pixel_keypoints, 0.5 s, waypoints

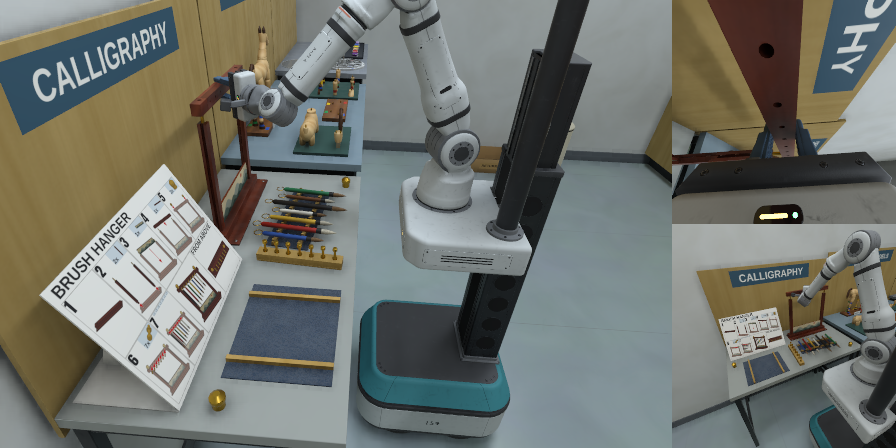R -296 -350 1079, -74 -39 55, 2 -83 -56, 28. Base. Camera 687, 2 -83 -56

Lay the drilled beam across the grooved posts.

R412313504385303496383291511 B500500500
